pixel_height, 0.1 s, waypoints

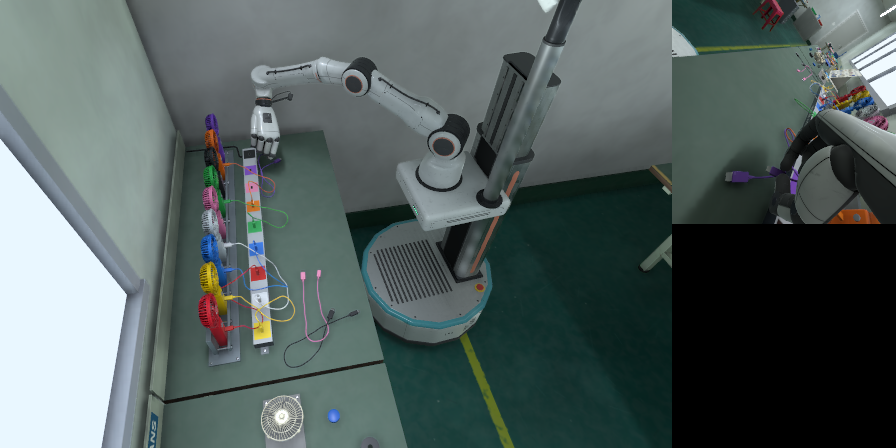R -290 1077 1255, -26 96 -11, 31 -3 -95, 0, tips 25 52 154, 26 80 157, 9 62 95, -14 59 84, -31 58 76. Base. Camera 1137, -1 77 64, 100 1 0

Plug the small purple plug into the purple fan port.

R260159038496514509500t501502499i500497499m500500501r500500501l501500500 B500499500
